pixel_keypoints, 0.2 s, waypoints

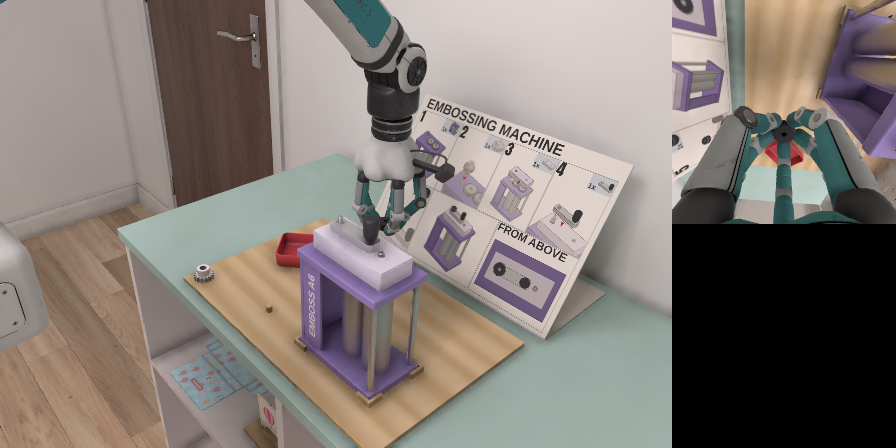R 80 -5 966, -1 86 51, -100 -5 7, 22, tips 0 -19 146, 18 -6 146, 11 16 146, -12 15 146, -18 -6 147. Base. Camera 653, 1 -86 -52

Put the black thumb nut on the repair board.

R555431540559527539543526538t500510495i486506492m491488492r507487493l515506492 B501500500
